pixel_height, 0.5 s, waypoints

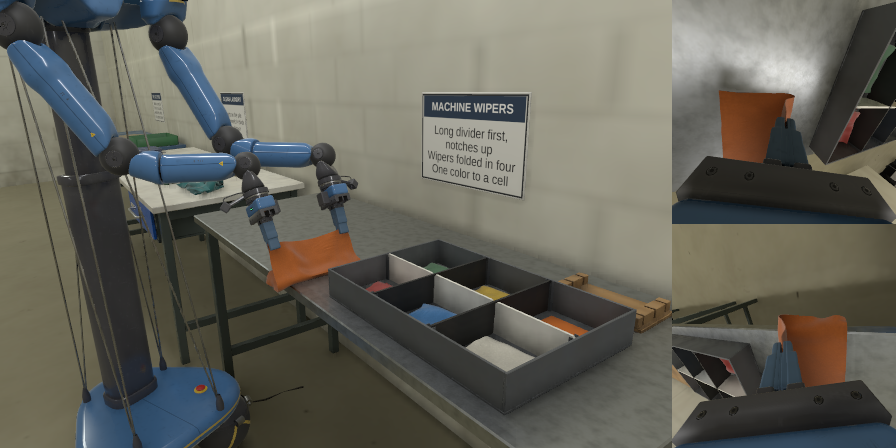R -182 412 1204, 29 89 -35, -47 45 75, 2. L -1 414 1321, 21 89 -40, 49 -45 -75, 2. Base. Camera 512, -1 29 96, 100 5 0

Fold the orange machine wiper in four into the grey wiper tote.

R269251073497500498498 L336235072498500498498 B500500500
